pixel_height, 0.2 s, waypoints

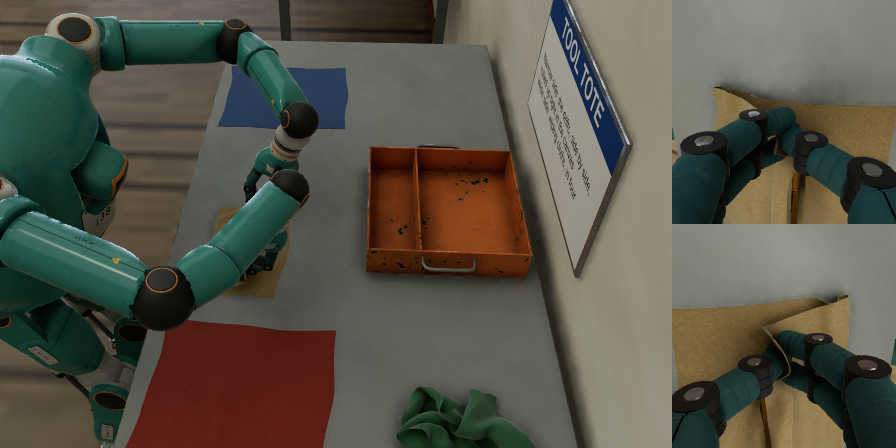R -181 978 839, -42 91 1, -91 -42 3, 0, tips 0 -5 146, 12 3 147, -12 4 146. L -168 978 1034, -42 91 1, 91 42 -4, 0, tips 0 3 145, 12 -1 147, -12 -4 147. Base. Camera 1022, 0 71 70, 100 0 0

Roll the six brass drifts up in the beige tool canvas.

R245271038500500512500t500531479i500474485m500477486 L259201039501501511500t500470478i500524485m500524485
